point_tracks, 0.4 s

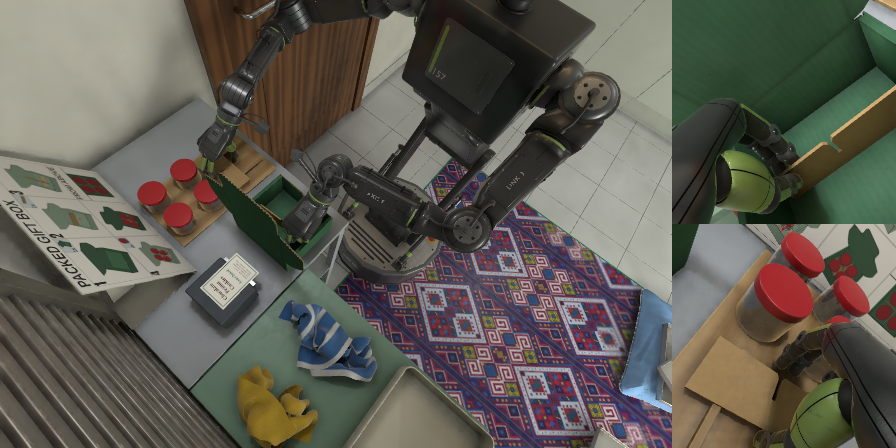R -320 -162 954, -12 42 90, -65 65 -39, 61, tips 15 9 125, 23 85 126, 6 85 126, -10 40 67, -21 39 60. L -102 22 873, -11 41 90, 67 -65 37, 0, tips 15 -39 125, 24 -54 126, 6 -52 125, -10 -43 56, -22 -42 51. Base. Camera 872, 10 -39 -91
0: (213.9, 138.8, 0.845)
1: (233.4, 157.8, 0.969)
2: (211.2, 174.4, 0.938)
3: (0.015, 0.009, 0.125)
4: (0.023, 0.085, 0.126)
5: (0.006, 0.085, 0.126)
6: (-0.010, 0.040, 0.067)
7: (-0.021, 0.039, 0.060)
10: (295.8, 210.8, 0.765)
11: (298.5, 228.9, 0.877)
12: (293.0, 234.0, 0.870)
13: (0.015, -0.039, 0.125)
14: (0.024, -0.054, 0.126)
15: (0.006, -0.052, 0.125)
16: (-0.010, -0.043, 0.056)
17: (-0.022, -0.042, 0.051)
base: (0.000, 0.000, 0.000)

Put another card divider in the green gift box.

0: (214.5, 140.2, 0.850)
1: (233.8, 158.9, 0.974)
2: (211.7, 175.5, 0.943)
4: (0.023, 0.084, 0.126)
7: (-0.022, 0.039, 0.060)
10: (295.9, 211.5, 0.769)
11: (298.5, 229.4, 0.881)
12: (293.1, 234.5, 0.873)
13: (0.015, -0.045, 0.123)
14: (0.023, -0.052, 0.125)
15: (0.005, -0.049, 0.124)
16: (-0.010, -0.042, 0.059)
17: (-0.021, -0.041, 0.053)
